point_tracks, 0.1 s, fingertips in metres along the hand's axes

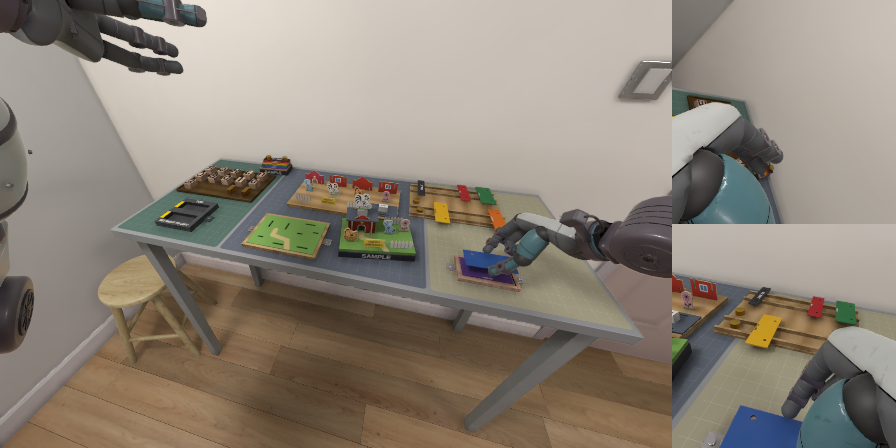R 357 76 558, -41 63 66, 28 -60 75, 28, tips 21 24 153, 22 92 155, 9 54 91. L -227 -267 354, 72 -25 65, 69 13 -71, 119, tips 21 14 152, 30 -130 154, 6 -130 154. Base. Camera 454, 0 -79 -62
0: (543.8, 223.2, 0.478)
1: (494.7, 264.3, 0.540)
2: (490.4, 249.3, 0.576)
3 thumb: (0.021, 0.024, 0.153)
4 index: (0.022, 0.092, 0.155)
5 middle: (0.009, 0.054, 0.091)
10: (55.1, 11.1, 0.276)
11: (190.0, 14.9, 0.305)
12: (166.9, 54.4, 0.403)
13 thumb: (0.021, 0.014, 0.152)
14 index: (0.030, -0.130, 0.154)
15 middle: (0.006, -0.130, 0.154)
base: (0.000, 0.000, 0.000)

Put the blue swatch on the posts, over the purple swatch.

0: (542.6, 224.9, 0.481)
1: (493.7, 265.2, 0.543)
2: (489.8, 251.0, 0.577)
3 thumb: (0.021, 0.026, 0.153)
4 index: (0.022, 0.089, 0.154)
10: (55.1, 11.0, 0.276)
11: (190.0, 14.8, 0.305)
12: (166.9, 54.3, 0.403)
